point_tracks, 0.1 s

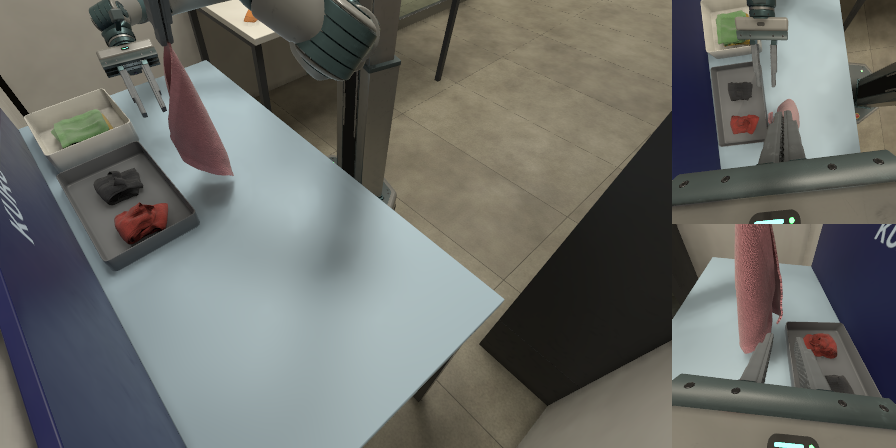R -453 -286 925, 43 90 -4, -86 40 -32, 35. L -336 -367 731, -23 38 90, 75 -52 41, 2. Base. Camera 765, 0 -62 -79
0: (131.8, 64.6, 0.929)
1: (163.1, 104.1, 0.933)
2: (140.4, 110.8, 0.916)
10: (149.9, -24.4, 0.624)
11: (168.5, 33.5, 0.736)
12: (157.7, 37.0, 0.727)
base: (0.000, 0.000, 0.000)

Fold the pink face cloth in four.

0: (135.0, 70.1, 0.922)
1: (165.2, 110.0, 0.923)
2: (142.4, 116.5, 0.906)
10: (149.8, -24.5, 0.623)
11: (168.4, 33.4, 0.736)
12: (157.7, 36.9, 0.726)
